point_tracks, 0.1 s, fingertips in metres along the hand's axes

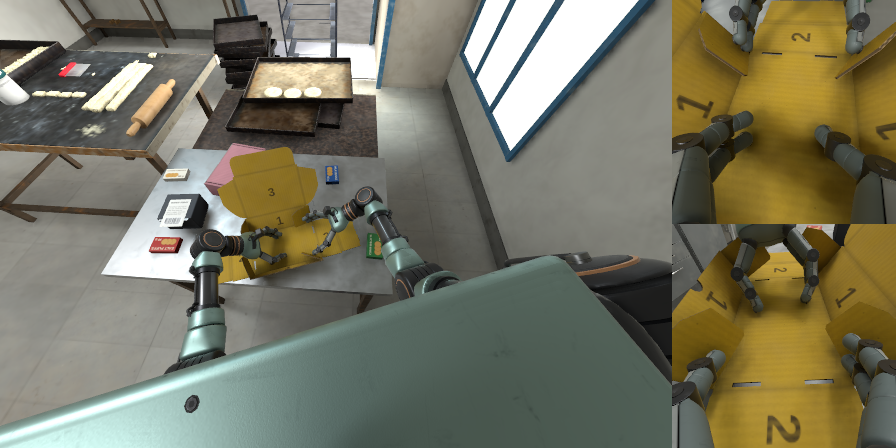R -86 37 789, -81 47 34, -28 -83 49, 117, tips 0 -68 145, 12 65 147, -12 67 147. L -198 75 785, 63 7 78, 38 84 -38, 61, tips 0 40 145, 12 -38 147, -12 -39 147. Base. Camera 736, 0 -51 -86
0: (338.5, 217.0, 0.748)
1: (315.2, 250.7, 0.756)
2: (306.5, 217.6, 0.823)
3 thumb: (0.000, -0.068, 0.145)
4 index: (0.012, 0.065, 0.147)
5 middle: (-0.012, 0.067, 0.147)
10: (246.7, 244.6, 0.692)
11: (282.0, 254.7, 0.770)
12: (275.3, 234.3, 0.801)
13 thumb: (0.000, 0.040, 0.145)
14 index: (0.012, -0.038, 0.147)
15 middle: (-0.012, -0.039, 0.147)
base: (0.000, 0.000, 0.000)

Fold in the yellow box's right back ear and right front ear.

0: (346.1, 214.0, 0.749)
1: (322.5, 244.0, 0.768)
2: (315.2, 218.7, 0.820)
3 thumb: (0.000, -0.046, 0.148)
4 index: (0.012, 0.051, 0.149)
5 middle: (-0.012, 0.052, 0.150)
10: (248.2, 246.7, 0.699)
11: (282.8, 256.7, 0.779)
12: (275.9, 235.9, 0.809)
13 thumb: (0.000, 0.041, 0.146)
